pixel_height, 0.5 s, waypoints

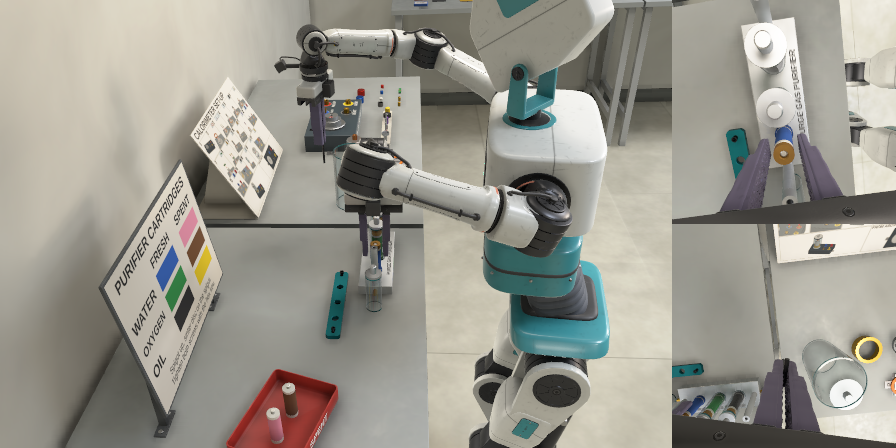R -87 741 1525, 0 100 0, 35 0 94, 4. L 39 906 1255, 0 100 0, 99 0 -10, 36. Base. Camera 995, -3 55 83, 100 6 0

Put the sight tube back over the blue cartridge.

R319138254500500500496 L375234158519500497519 B500500500
